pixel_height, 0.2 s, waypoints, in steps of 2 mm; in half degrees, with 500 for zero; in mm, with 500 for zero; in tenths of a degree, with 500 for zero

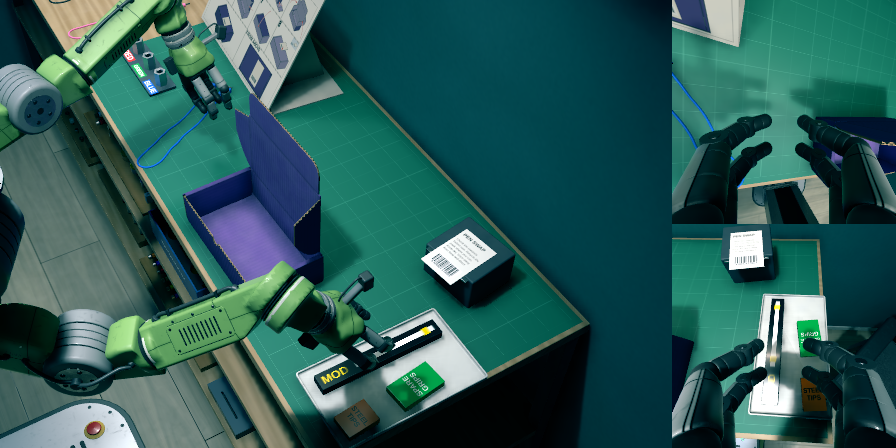R 51 1099 778, 48 81 33, 56 0 -83, 42, tips 19 -29 147, 18 29 146, -18 29 147, -18 -29 147. L -238 1097 1335, 34 93 -13, 54 -30 -79, 27, tips 19 22 146, 18 -22 146, -18 -22 147, -18 22 147. Base. Camera 2033, 0 73 68, 100 0 0

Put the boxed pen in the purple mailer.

R371335453489503518499t500501500i500500501m500500500r500500500 L214104468500500500501t500501501i500500501m500500500r500500500 B500500500
